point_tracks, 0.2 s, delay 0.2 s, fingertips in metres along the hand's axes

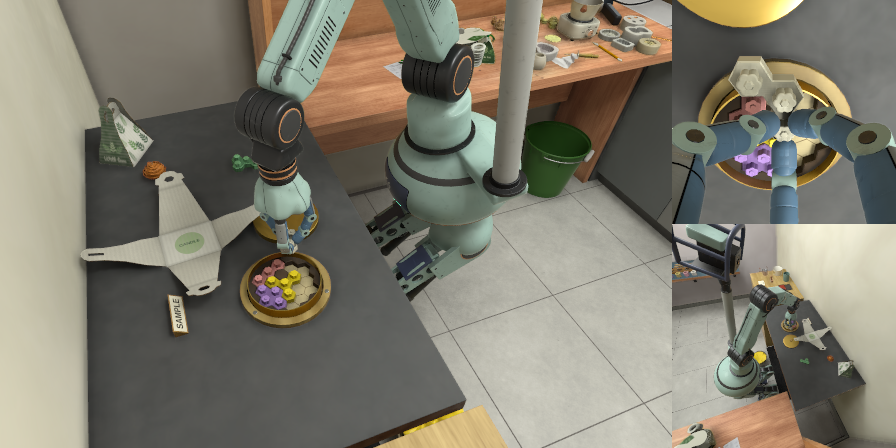R -83 28 849, 4 70 71, 83 37 -41, 10, tips 0 -12 146, 11 6 147, -12 7 146. Base. Camera 706, 0 -70 -71
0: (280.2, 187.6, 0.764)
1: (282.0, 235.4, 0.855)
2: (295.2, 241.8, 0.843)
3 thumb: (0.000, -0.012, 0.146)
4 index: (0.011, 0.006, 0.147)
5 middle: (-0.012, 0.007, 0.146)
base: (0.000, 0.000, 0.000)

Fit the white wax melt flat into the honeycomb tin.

0: (295.7, 210.2, 0.753)
1: (297.1, 258.9, 0.840)
2: (308.1, 260.3, 0.837)
3 thumb: (0.000, -0.004, 0.143)
4 index: (-0.003, 0.000, 0.139)
5 middle: (0.000, 0.000, 0.139)
